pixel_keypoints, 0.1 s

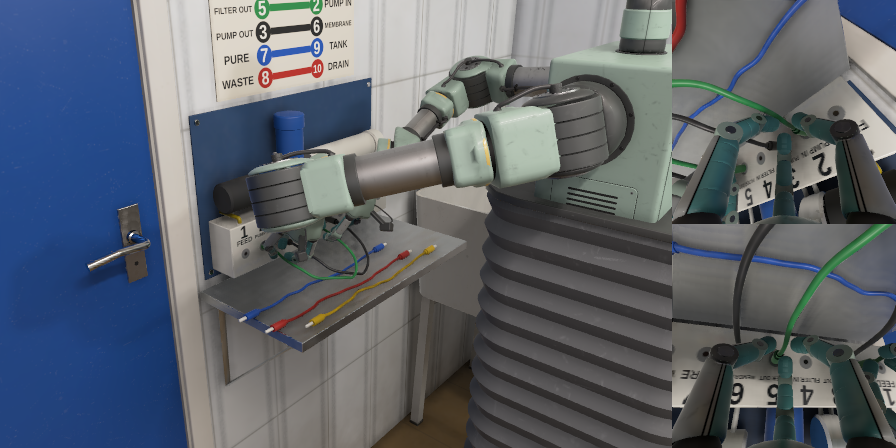R -16 12 1363, -53 60 61, -77 -3 -64, 18, tips 0 -19 146, 15 9 146, -13 9 145. L -110 56 1263, -40 58 71, -79 18 -59, 17, tips 0 19 146, 11 -8 144, -15 -8 146. Base. Camera 628, -1 -92 -39

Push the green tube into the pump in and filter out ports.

R524444491504498494488496491t500499501i503501501m495501502 L470477490438535486458526492t500501500i513496504m497499501
